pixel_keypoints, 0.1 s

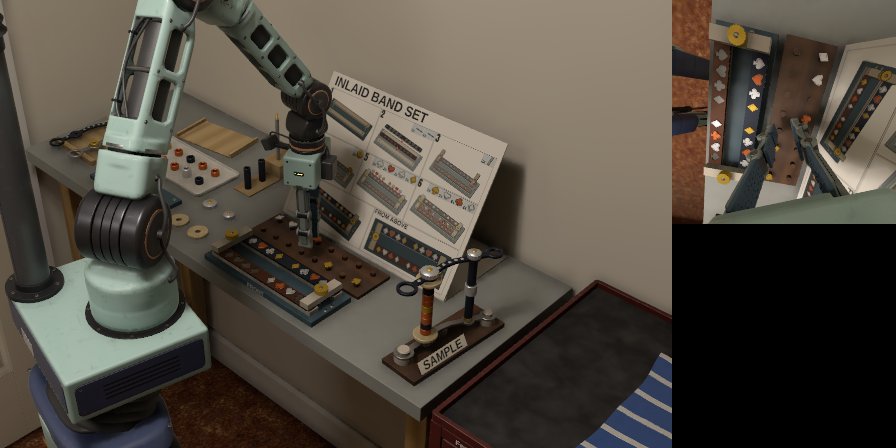R -51 14 1814, 0 83 56, 29 -53 80, 26. Base. Camera 1093, 0 -83 -56

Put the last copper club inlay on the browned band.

R479419516476510516482490516 B500500500
